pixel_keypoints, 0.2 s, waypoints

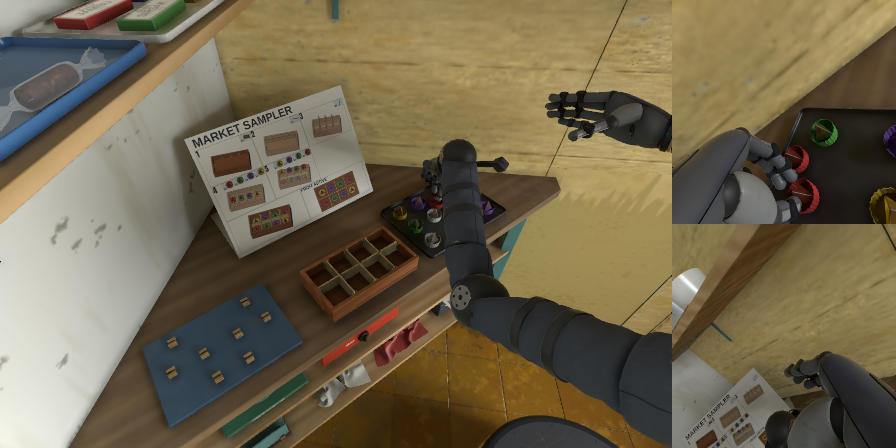R 386 -181 620, -97 7 25, 13 -70 70, 96, tips 15 -12 123, 21 106 124, 4 106 125, -13 107 122, -28 104 102. L 273 -83 979, -2 68 74, -9 73 -67, 14, tips 15 -33 125, 24 -61 125, 6 -61 125, -10 -40 66, -21 -39 60. Camera 693, -3 -71 -71

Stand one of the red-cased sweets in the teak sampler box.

R810323500 L612402508602464505600449510t500500500i500500500m500500500r500500500l499500500
